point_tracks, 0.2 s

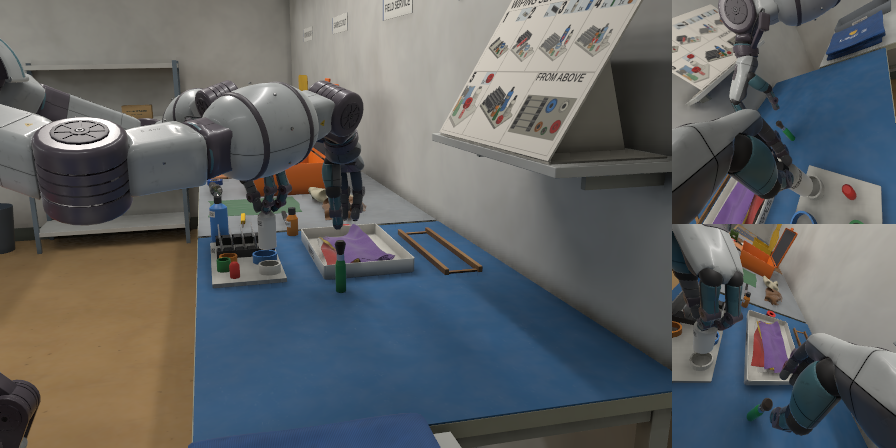R 14 -18 1251, 2 97 25, 31 -25 92, 49, tips 21 23 153, 30 93 155, 6 93 154. L -158 -43 1349, 8 97 25, -83 -7 55, 9, tips 22 -43 153, 30 -71 154, 5 -75 155. Base. Camera 455, -2 -97 -25
0: (341.0, 155.2, 1.221)
1: (336.7, 218.1, 1.220)
2: (347.0, 210.1, 1.283)
3: (0.021, 0.023, 0.153)
4: (0.030, 0.093, 0.155)
5: (0.006, 0.093, 0.154)
10: (256.7, 148.7, 1.320)
11: (257.6, 202.9, 1.357)
12: (267.9, 203.6, 1.341)
13: (0.022, -0.043, 0.153)
14: (0.030, -0.071, 0.154)
15: (0.005, -0.075, 0.155)
base: (0.000, 0.000, 0.000)

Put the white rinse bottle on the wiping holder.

0: (340.9, 155.1, 1.221)
1: (336.6, 218.0, 1.220)
2: (346.9, 210.0, 1.283)
4: (0.030, 0.092, 0.155)
10: (256.4, 154.1, 1.315)
11: (259.0, 208.5, 1.350)
12: (266.0, 209.0, 1.339)
13: (0.022, -0.055, 0.149)
14: (0.029, -0.065, 0.152)
15: (0.006, -0.068, 0.152)
